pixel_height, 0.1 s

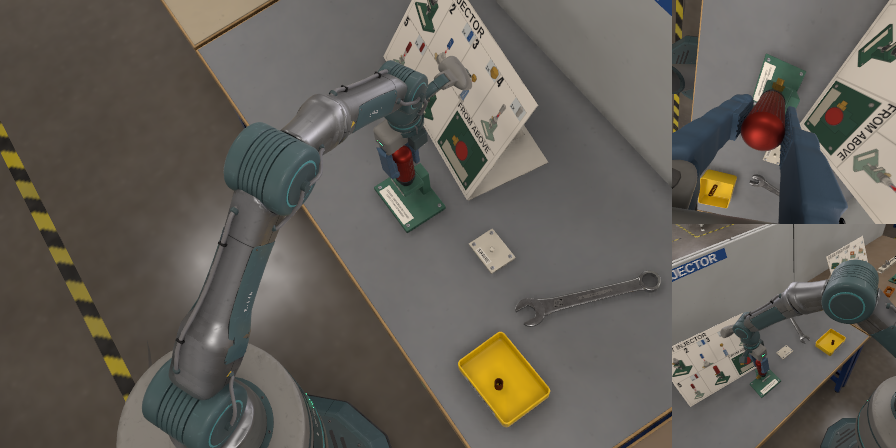R -89 1512 825, 0 100 0, 80 0 60, 39. Base. Camera 1680, -14 90 41, 99 16 0

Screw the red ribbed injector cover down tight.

R410156168501510500461 B500500500
